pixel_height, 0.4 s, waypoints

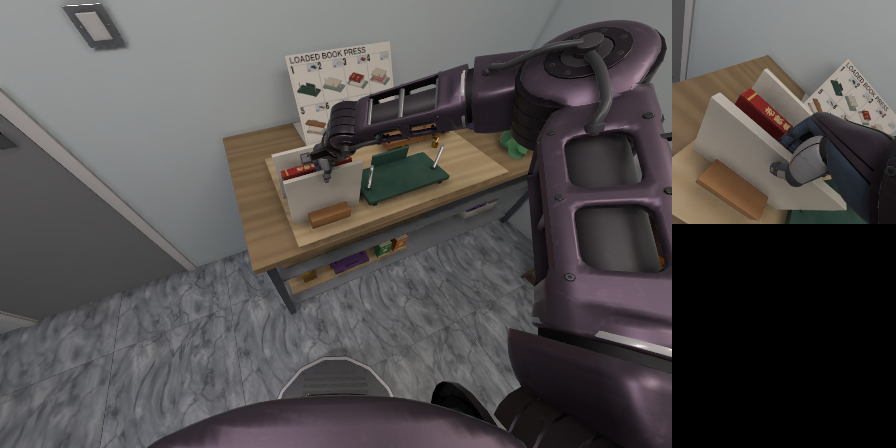R -29 377 439, 1 100 0, -40 1 92, 7, tips 13 28 104, 20 47 105, 5 48 105, -8 34 53, -18 33 48. Base. Camera 529, 0 80 61, 100 0 0

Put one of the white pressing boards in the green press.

R326155211501501501493t503524489i497487495m499488494r500500498l500500498 B500500500
